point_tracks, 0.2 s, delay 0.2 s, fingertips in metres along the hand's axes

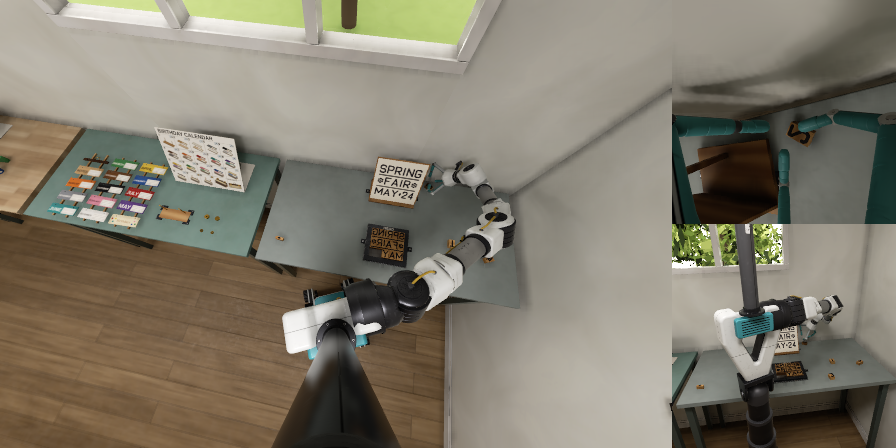R 516 -238 1250, -27 -8 96, 47 86 20, 42, tips 0 -27 167, 24 14 167, -24 14 167. Base. Camera 1125, -1 -36 -93
0: (443.3, 177.8, 1.134)
1: (425.4, 175.4, 1.243)
2: (429.7, 185.4, 1.256)
3 thumb: (0.000, -0.027, 0.167)
4 index: (0.024, 0.014, 0.167)
5 middle: (-0.024, 0.014, 0.167)
base: (0.000, 0.000, 0.000)

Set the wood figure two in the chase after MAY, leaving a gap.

0: (443.2, 177.4, 1.135)
1: (425.4, 174.9, 1.244)
2: (429.7, 184.9, 1.257)
4 index: (0.025, 0.013, 0.167)
5 middle: (-0.024, 0.013, 0.168)
